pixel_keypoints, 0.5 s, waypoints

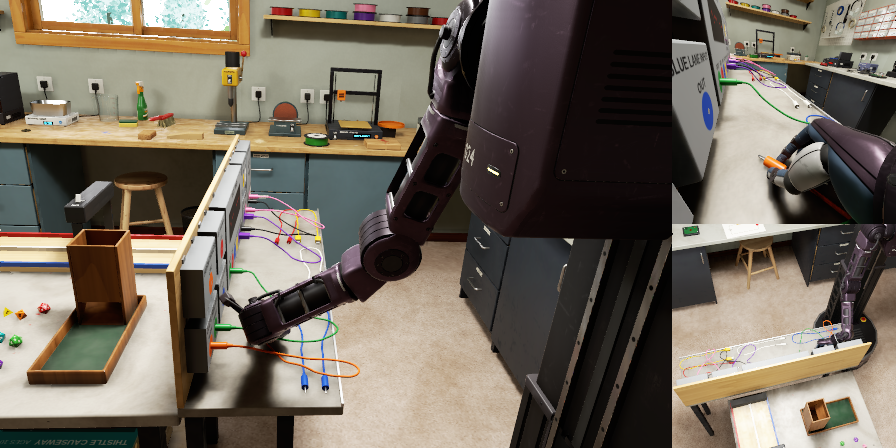R -165 227 1018, -49 59 65, 57 -35 74, 2, tips 17 29 104, 14 50 105, 5 37 61, -9 34 54, -18 33 49. Base. Camera 611, 6 -93 -38

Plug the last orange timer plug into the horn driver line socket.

R447616502419663500424657496t498514495i502486495m500500496r500500497l500500499 B500500500
